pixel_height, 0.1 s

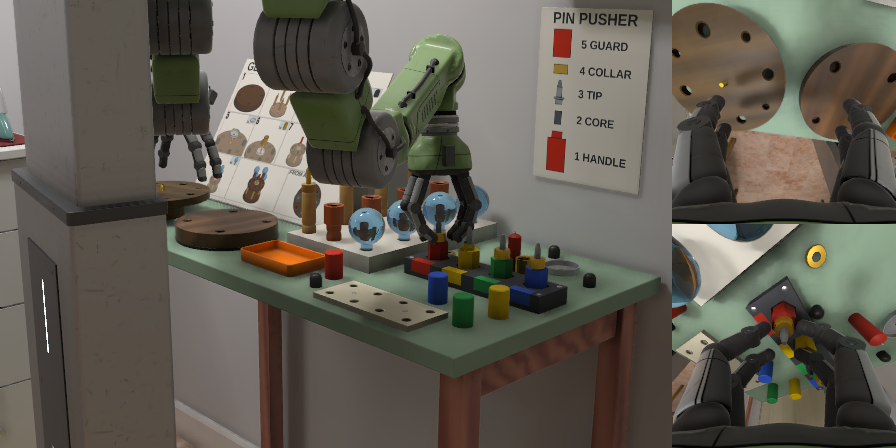R 161 378 1400, 3 99 -15, 98 0 20, 28, tips 18 -22 147, 18 22 147, -18 20 146, -18 -19 146. L -283 339 1710, 0 100 0, 77 0 -64, 126, tips 18 74 147, 18 -74 147, -18 -74 147, -18 74 147. Base. Camera 448, 0 25 97, 100 0 0

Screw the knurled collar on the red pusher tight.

R442231070501490501500t500500500i500501500m500501500r500498500 L181167109 B500500500
